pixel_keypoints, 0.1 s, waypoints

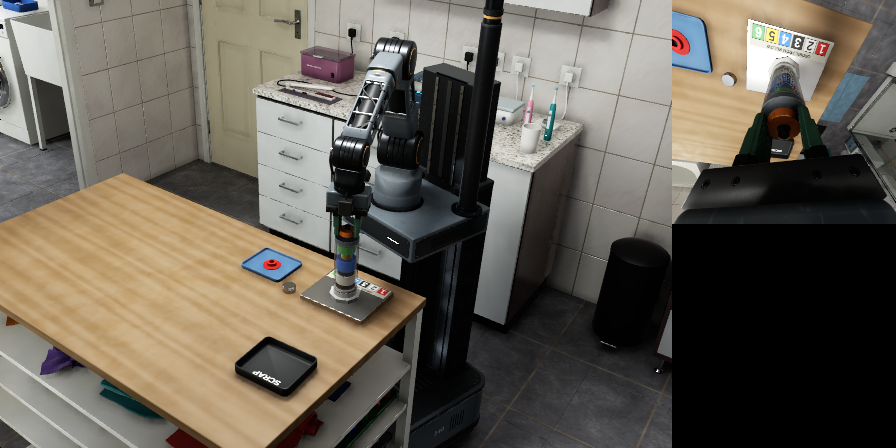R 27 10 1608, -3 87 49, 98 12 -16, 34. Base. Camera 1001, 3 -87 -49

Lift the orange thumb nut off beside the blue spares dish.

R513434499507505493514501505 B500500500
